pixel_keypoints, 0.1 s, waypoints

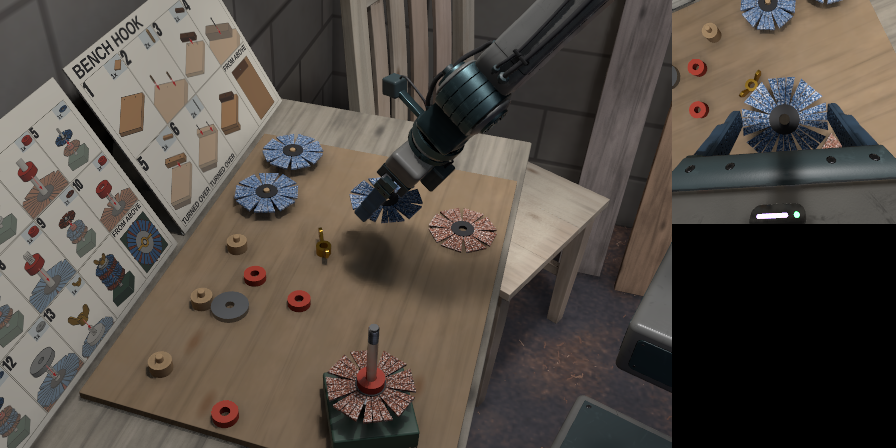R 71 -45 1051, -40 46 79, 60 -52 61, 99. Base. Camera 767, 1 -76 -65

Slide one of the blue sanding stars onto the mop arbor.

R595392425527503427567436430 B499500500
